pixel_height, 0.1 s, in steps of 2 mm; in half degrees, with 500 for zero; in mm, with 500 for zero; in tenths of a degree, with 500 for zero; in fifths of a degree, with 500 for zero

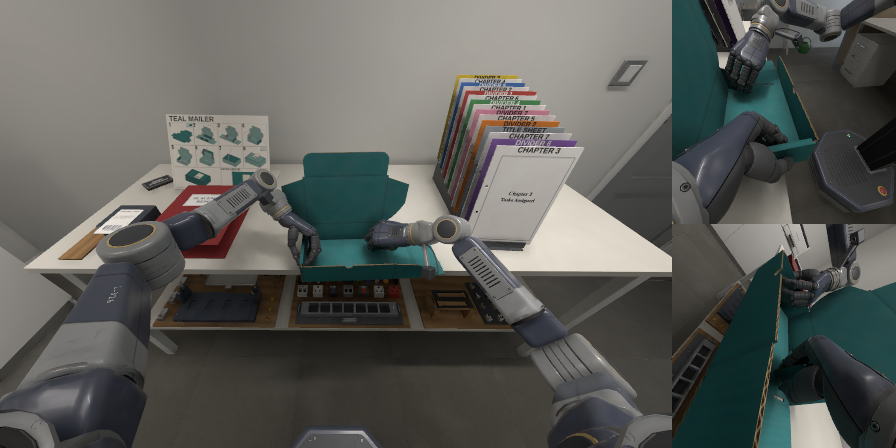R 125 512 474, -13 88 45, -96 -22 15, 0, tips 13 44 122, 20 58 125, 4 55 124, -12 54 121, -28 54 109. L -90 486 400, -1 80 -60, -99 -10 -12, 6, tips 14 -37 124, 20 -56 124, 4 -61 124, -12 -62 120, -28 -61 109. Base. Head 0 41. Camera 1330, 0 66 75, 100 0 0

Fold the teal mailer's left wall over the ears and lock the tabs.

R375249404499499499500t504517493i500487495m500495498r500498499l500499499 L304262416497499500494t504480492i500504499m500502499r500499500l500502500 B500500500
